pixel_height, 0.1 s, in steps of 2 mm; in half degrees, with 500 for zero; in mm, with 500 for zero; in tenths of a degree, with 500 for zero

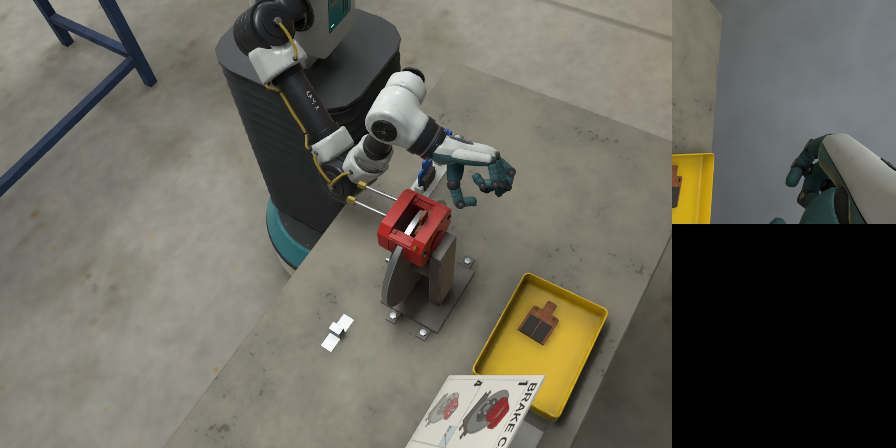R 145 901 570, 26 71 -65, 96 -15 22, 18, tips 17 23 107, 17 70 107, 6 44 74, -10 40 66, -21 39 59. Base. Camera 1950, -11 85 52, 99 13 0

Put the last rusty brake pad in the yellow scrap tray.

R473195533499480507501t500500500m500500499r500500500l500500500 B500500500
